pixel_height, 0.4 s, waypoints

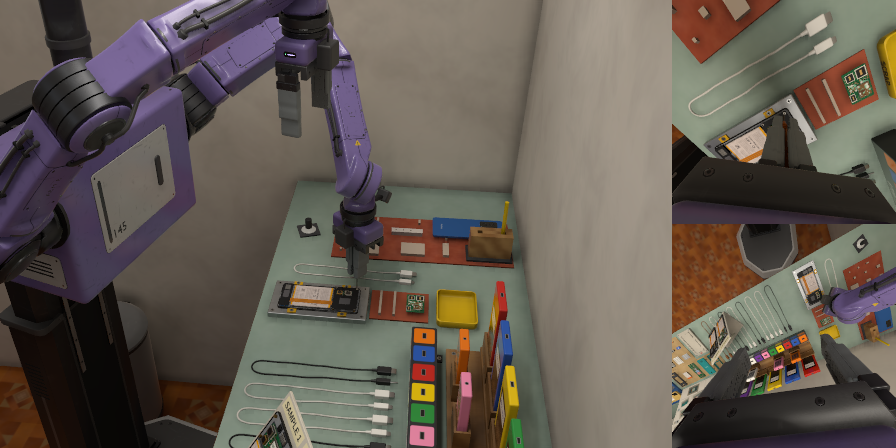R -44 462 972, 0 100 0, 39 0 92, 94. L 42 882 1139, 0 100 0, 67 0 -75, 7. Base. Camera 955, 0 56 83, 100 0 0

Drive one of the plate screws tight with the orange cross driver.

R306112493 L357268071500623500493 B500500500
